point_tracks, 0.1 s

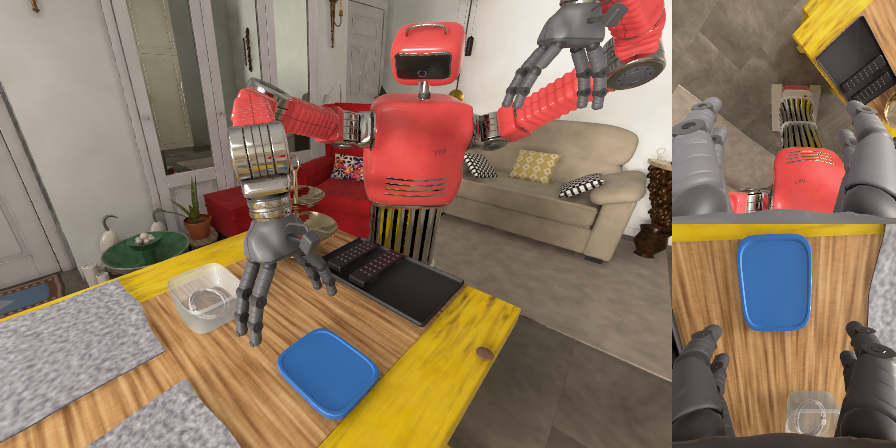R -72 128 471, 12 94 30, -69 30 -66, 126, tips 18 -74 147, 18 74 147, -18 74 147, -18 -74 147. L 407 -231 570, -2 91 42, -100 0 -3, 126, tips 18 74 147, 18 -74 147, -18 -74 147, -18 74 147. Camera 410, 1 -91 -43
0: (274.9, 233.1, 0.435)
1: (322.7, 284.8, 0.519)
2: (247.7, 330.2, 0.423)
3: (0.018, -0.074, 0.147)
4: (0.018, 0.074, 0.147)
5: (-0.018, 0.074, 0.147)
6: (-0.018, -0.074, 0.147)
10: (572.8, 24.9, 0.520)
11: (512.8, 99.7, 0.568)
12: (588.7, 100.8, 0.572)
13: (0.018, 0.074, 0.147)
14: (0.018, -0.074, 0.147)
15: (-0.018, -0.074, 0.147)
16: (-0.018, 0.074, 0.147)

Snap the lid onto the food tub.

0: (299.8, 252.8, 0.424)
1: (338.0, 300.1, 0.517)
2: (266.3, 348.7, 0.420)
3: (0.018, -0.074, 0.146)
4: (0.018, 0.073, 0.147)
10: (573.0, 25.0, 0.520)
11: (512.9, 99.7, 0.568)
12: (588.8, 100.9, 0.572)
